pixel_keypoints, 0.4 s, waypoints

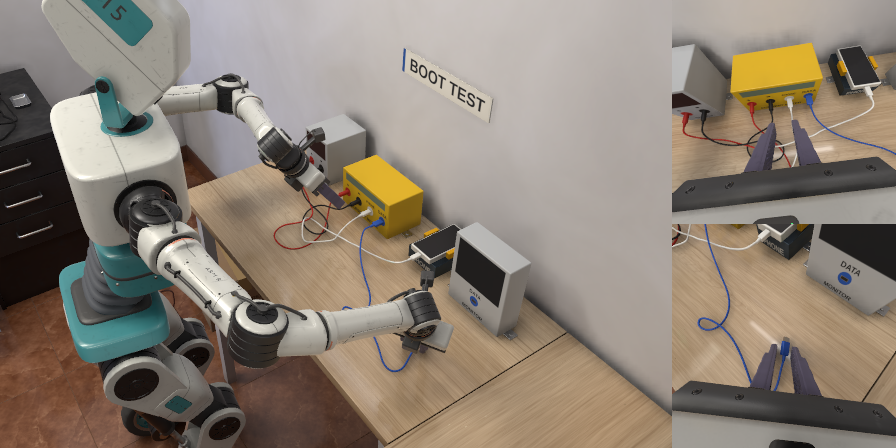R 167 252 1411, 8 38 92, 92 32 -21, 26. L -5 -62 1644, 49 42 76, 55 53 -65, 30. Base. Camera 1109, 0 -77 -63

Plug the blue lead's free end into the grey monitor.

R579657501573674499582679503 L472426500503468500492453500 B499500500
